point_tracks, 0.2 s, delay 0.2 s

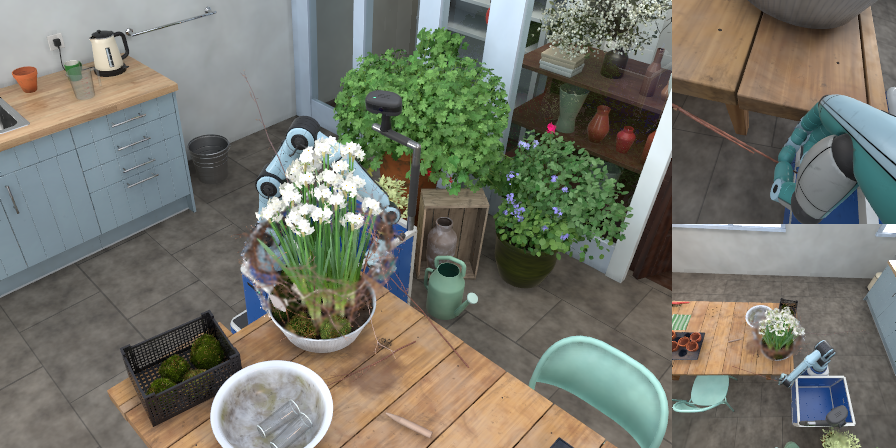R 201 205 2371, 41 75 52, -82 56 -15, 0, tips 21 45 127, 23 61 130, 8 52 76, -12 49 68, -26 49 62. Camera 2360, 0 -79 -61
0: (375.0, 253.5, 2.308)
1: (388.7, 274.3, 2.373)
2: (384.6, 277.2, 2.370)
3: (0.021, 0.045, 0.127)
4: (0.023, 0.061, 0.130)
5: (0.008, 0.052, 0.076)
6: (-0.012, 0.049, 0.068)
7: (-0.026, 0.049, 0.062)

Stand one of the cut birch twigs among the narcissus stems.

0: (376.3, 248.4, 2.297)
1: (390.1, 269.4, 2.361)
2: (386.0, 272.3, 2.358)
3: (0.023, 0.060, 0.119)
4: (0.025, 0.048, 0.121)
5: (0.008, 0.052, 0.077)
6: (-0.012, 0.050, 0.068)
7: (-0.026, 0.049, 0.063)
